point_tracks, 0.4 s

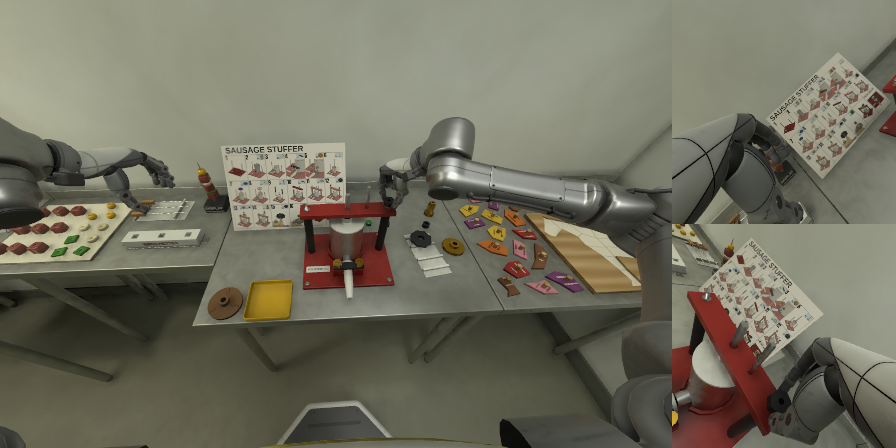R 147 -68 633, 0 69 72, -49 -62 61, 16, tips 15 27 134, 17 70 135, 7 49 67, -11 46 60. L -405 -66 511, 4 56 83, -21 81 -54, 60, tips 12 -13 134, 25 -89 135, 7 -89 136, -11 -90 132. Base. Head -3 46. Camera 637, 0 -69 -72
0: (396.0, 159.9, 0.547)
1: (392.0, 202.2, 0.622)
2: (383.8, 195.0, 0.644)
3: (0.015, 0.027, 0.134)
4: (0.017, 0.070, 0.135)
5: (0.007, 0.049, 0.067)
6: (-0.011, 0.046, 0.060)
10: (108.2, 149.4, 0.412)
11: (142.4, 207.6, 0.489)
12: (165.2, 180.8, 0.533)
13: (0.012, -0.013, 0.134)
14: (0.025, -0.089, 0.135)
15: (0.007, -0.089, 0.136)
16: (-0.011, -0.090, 0.132)
base: (0.000, 0.000, 0.000)
head: (-0.054, 0.803)

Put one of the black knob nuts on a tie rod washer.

0: (395.8, 161.0, 0.549)
1: (390.2, 201.5, 0.629)
2: (385.3, 197.1, 0.642)
3: (0.015, 0.028, 0.133)
4: (0.017, 0.068, 0.135)
10: (108.3, 149.4, 0.412)
11: (142.4, 207.6, 0.489)
12: (165.2, 180.8, 0.533)
13: (0.012, -0.012, 0.134)
15: (0.007, -0.090, 0.135)
